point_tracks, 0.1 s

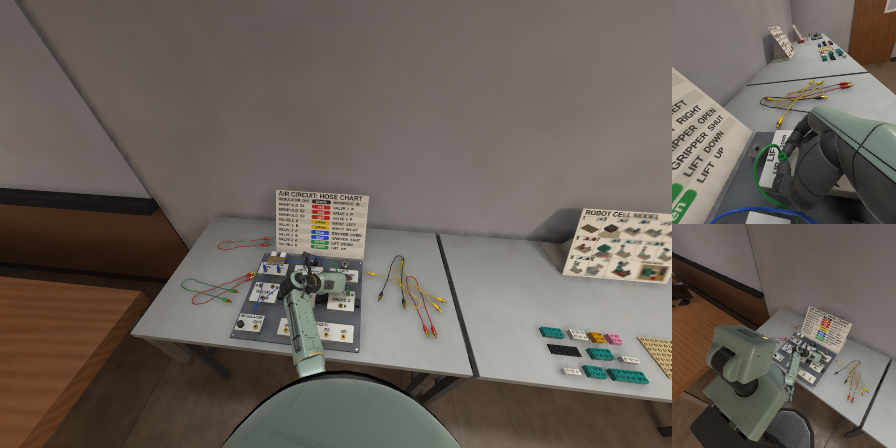R 3 211 981, 8 3 100, 98 20 -8, 0, tips 22 42 129, 24 69 132, 8 54 76, -14 52 67. Base. Head 3 44. Camera 889, 0 -72 -70
0: (333.3, 279.1, 0.861)
1: (333.4, 272.6, 0.981)
2: (338.2, 273.6, 0.980)
3: (0.022, 0.042, 0.129)
4: (0.024, 0.069, 0.132)
5: (0.008, 0.054, 0.076)
6: (-0.014, 0.052, 0.067)
base: (0.000, 0.000, 0.000)
head: (0.053, 0.769)

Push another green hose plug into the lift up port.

0: (333.1, 279.2, 0.862)
1: (333.2, 273.1, 0.982)
2: (337.9, 274.2, 0.981)
3: (0.023, 0.049, 0.126)
4: (0.026, 0.061, 0.127)
5: (0.008, 0.054, 0.075)
